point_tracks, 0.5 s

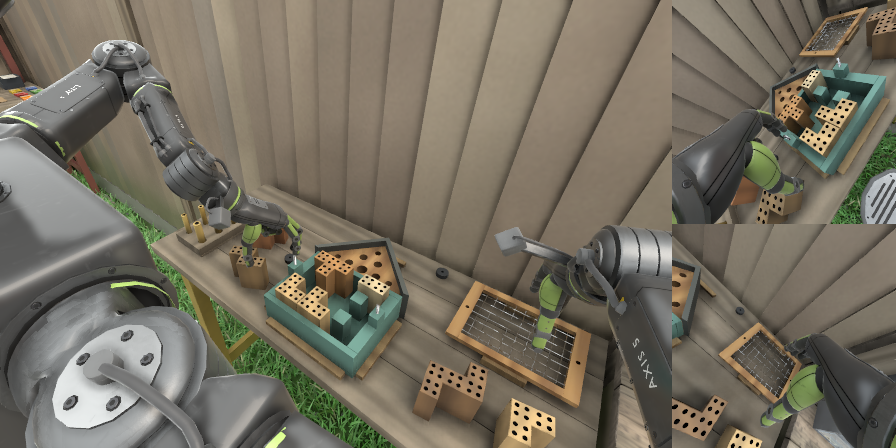R 308 135 494, -1 81 59, 46 -52 72, 96, tips 15 -12 123, 21 106 124, 4 106 125, -13 107 122, -28 104 102. L -127 61 656, 0 81 59, -90 26 -36, 78, tips 15 0 124, 23 -93 125, 7 -93 126, -10 -40 63, -22 -40 57. Base. Camera 593, 1 -80 -60
0: (573.3, 252.6, 0.424)
1: (537.7, 342.2, 0.453)
2: (538.6, 287.0, 0.536)
3: (0.015, -0.012, 0.123)
4: (0.021, 0.106, 0.124)
5: (0.004, 0.106, 0.125)
6: (-0.013, 0.107, 0.122)
7: (-0.028, 0.104, 0.102)
10: (264.4, 202.8, 0.586)
11: (247.8, 260.4, 0.639)
12: (294.7, 246.1, 0.674)
13: (0.015, 0.000, 0.124)
14: (0.023, -0.093, 0.125)
15: (0.007, -0.093, 0.126)
16: (-0.010, -0.040, 0.063)
17: (-0.022, -0.040, 0.057)
base: (0.000, 0.000, 0.000)

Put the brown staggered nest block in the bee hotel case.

0: (572.7, 252.1, 0.424)
1: (537.3, 341.7, 0.453)
2: (538.3, 286.6, 0.536)
10: (239.2, 202.4, 0.645)
11: (227.1, 246.2, 0.722)
12: (269.4, 250.3, 0.712)
13: (0.015, -0.001, 0.124)
14: (0.023, -0.092, 0.125)
16: (-0.010, -0.041, 0.066)
17: (-0.022, -0.040, 0.058)
